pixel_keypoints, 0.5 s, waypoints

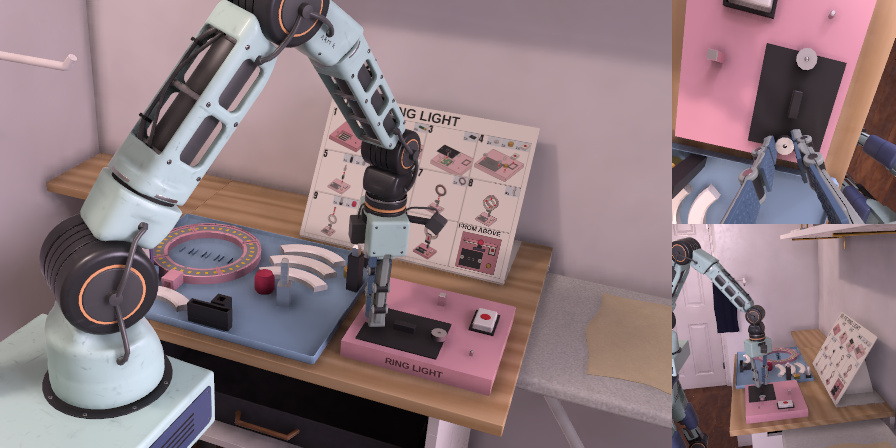R 64 137 1271, -6 89 46, 13 46 -88, 24. Base. Camera 754, 5 -89 -45

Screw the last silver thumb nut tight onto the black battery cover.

R542529498542623487531629509 B500500500
